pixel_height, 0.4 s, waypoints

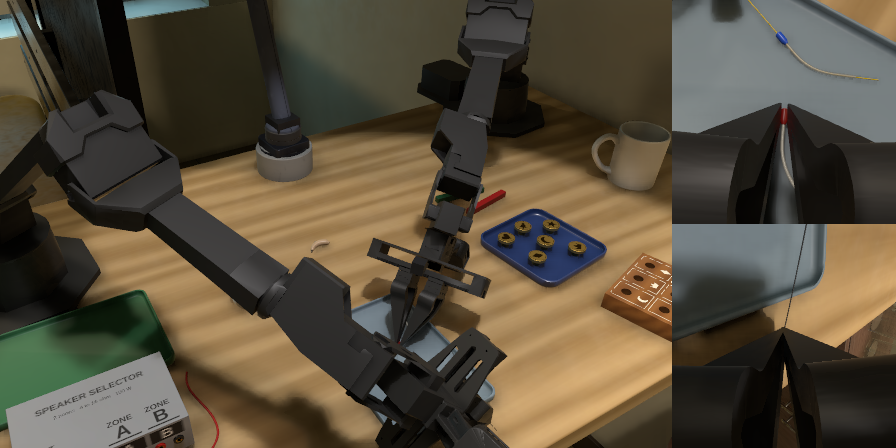R 157 552 417, 64 72 28, 62 -69 36, 0. L 82 555 542, -35 75 -57, -86 -2 50, 3. Camera 570, 0 58 81, 100 0 0

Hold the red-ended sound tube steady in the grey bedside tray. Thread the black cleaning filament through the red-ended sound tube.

R485405040501500500500 L403324031502499500497
